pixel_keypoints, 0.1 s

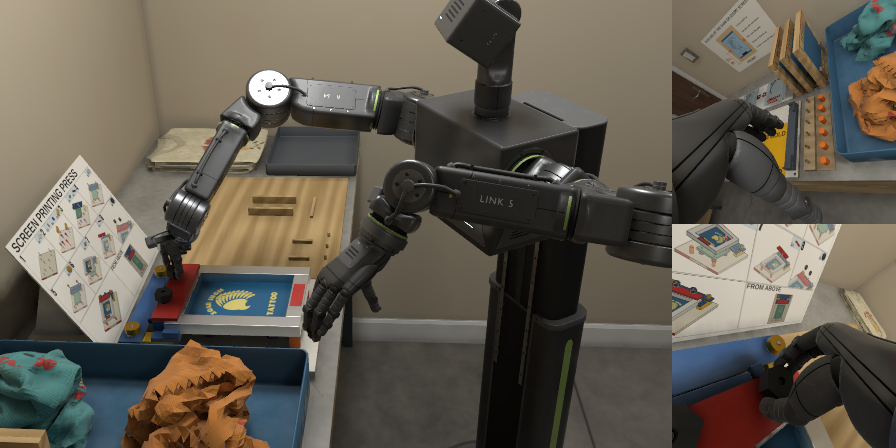R -338 94 1591, 2 87 49, -51 -41 76, 32, tips 14 17 104, 20 61 106, 4 61 106, -9 36 47, -18 35 43. L 9 124 1019, 2 88 48, 89 -23 38, 81, tips 13 10 103, 18 -89 104, 3 -90 105, -11 -90 102, -24 -88 86. Base. Camera 962, -2 -88 -48

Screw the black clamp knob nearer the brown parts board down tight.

R332492500346575499333558500t499497500i499500499m500501499r500499500l500500500 L504522500 B500500500
